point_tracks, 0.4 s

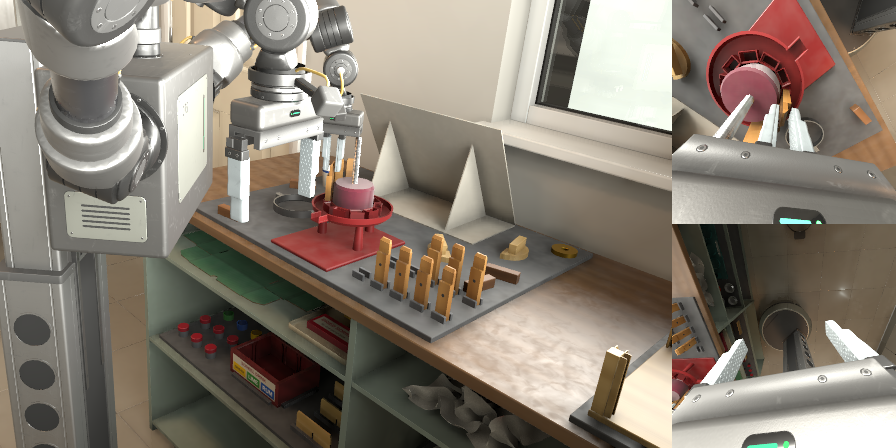R -73 -31 780, -7 92 38, -59 27 -76, 110. L -8 -128 1414, -8 92 37, -98 -15 14, 15. Base. Camera 598, 8 -92 -38
0: (278.0, 96.2, 0.735)
1: (307.9, 184.5, 0.830)
2: (235.6, 210.3, 0.730)
10: (335.8, 108.9, 1.369)
11: (323.1, 162.7, 1.416)
12: (339.1, 164.9, 1.411)
base: (0.000, 0.000, 0.000)

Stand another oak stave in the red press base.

0: (278.0, 96.3, 0.735)
1: (307.9, 184.6, 0.830)
2: (235.7, 210.4, 0.730)
10: (338.3, 72.7, 1.341)
11: (325.3, 128.9, 1.388)
12: (341.7, 131.0, 1.383)
